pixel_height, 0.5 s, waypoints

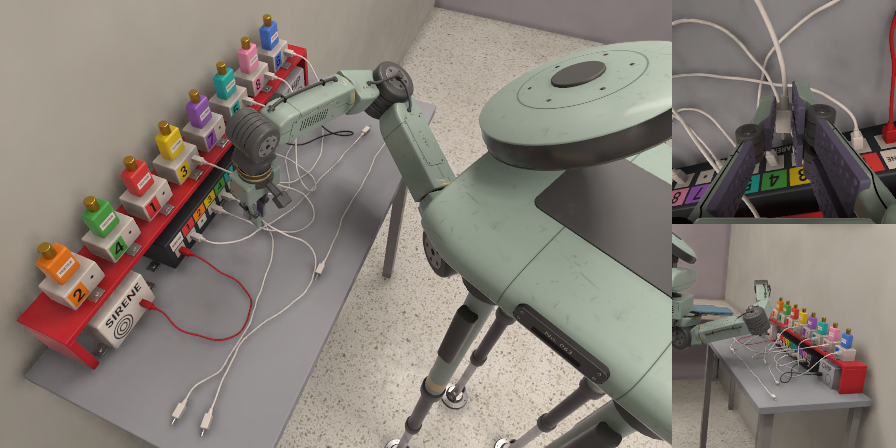R -168 790 621, -12 99 11, -66 0 -75, 13. Base. Camera 894, 0 80 60, 100 0 0

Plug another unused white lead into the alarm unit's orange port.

R227222064500466500487 B500500500
